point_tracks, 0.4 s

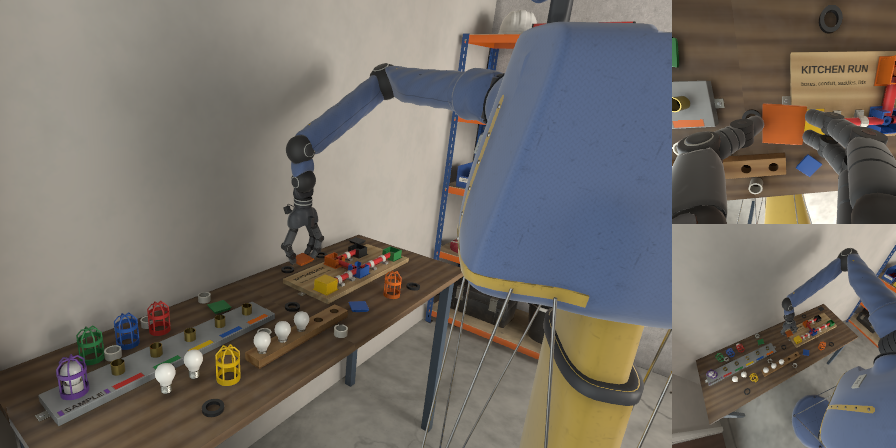R -115 104 1506, -5 91 41, 71 -25 66, 53, tips 0 -38 177, 15 37 178, -15 37 178. Base. Camera 744, 5 -95 -32
0: (301.6, 221.2, 1.457)
1: (292.5, 257.2, 1.482)
2: (309.0, 250.8, 1.530)
3: (0.000, -0.038, 0.177)
4: (0.015, 0.037, 0.178)
5: (-0.015, 0.037, 0.178)
base: (0.000, 0.000, 0.000)

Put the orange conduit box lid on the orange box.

0: (318.1, 211.8, 1.564)
1: (311.1, 244.8, 1.595)
2: (322.6, 239.9, 1.635)
3: (0.000, -0.030, 0.175)
4: (0.015, 0.031, 0.177)
5: (-0.015, 0.031, 0.177)
base: (0.000, 0.000, -0.001)
